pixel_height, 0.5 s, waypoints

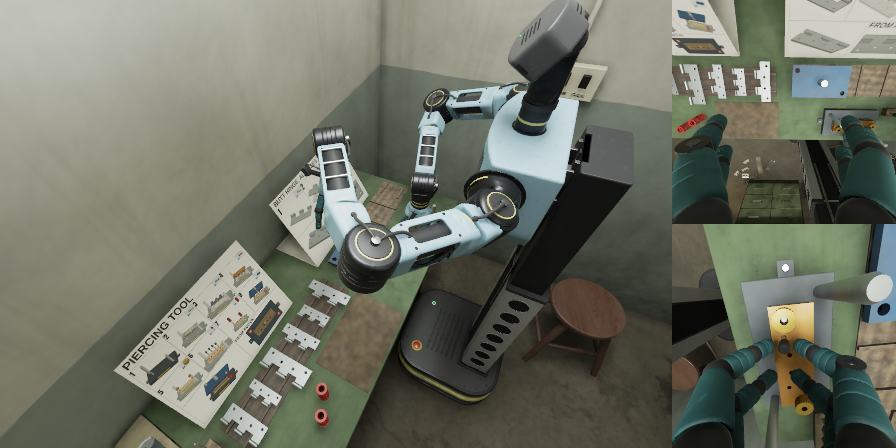R 216 918 754, 0 100 0, -82 0 58, 18, tips 19 -17 131, 19 17 131, -19 15 131, -19 -15 130. L -47 640 607, 0 100 0, 49 0 87, 112, tips 19 66 131, 19 -66 131, -19 -66 131, -19 66 131. Base. Camera 1002, -6 75 66, 100 8 0

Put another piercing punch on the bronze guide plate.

R416219119500500500502t500498500i500502500m500504500r500496501 L336209362 B500500500
